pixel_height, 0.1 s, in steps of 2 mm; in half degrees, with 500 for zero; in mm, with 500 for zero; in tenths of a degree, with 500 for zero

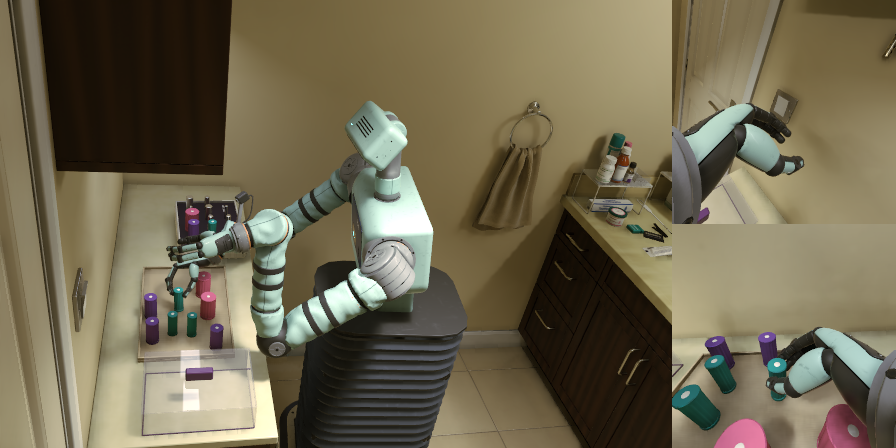R -258 1097 1311, -12 68 -72, -99 0 16, 20, tips 13 22 104, 18 55 105, 3 55 105. L -220 802 1104, -92 33 21, 26 10 96, 31, tips 13 -17 104, 18 -61 105, 4 -61 105. Base. Camera 2013, 8 53 84, 99 -14 0

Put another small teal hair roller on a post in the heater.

R178282471500500500485t501507499i500495499m500498499 L177245606500500500499t500500500i500500500m500500500 B500500500
